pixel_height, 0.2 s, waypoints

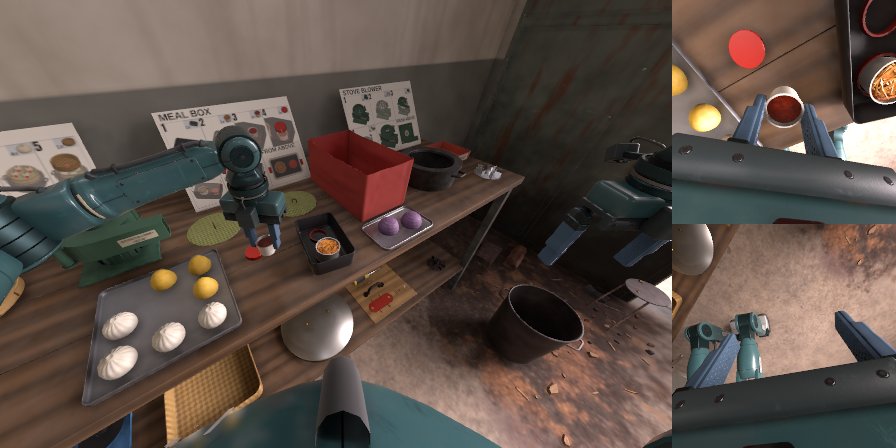R 392 263 234, 0 100 0, 100 0 -2, 110. L -157 350 353, 0 100 0, 99 0 -13, 41. Base. Head 1 40. Camera 438, 0 65 76, 100 0 0

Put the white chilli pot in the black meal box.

L262235105500500500496 B500500500 E500500
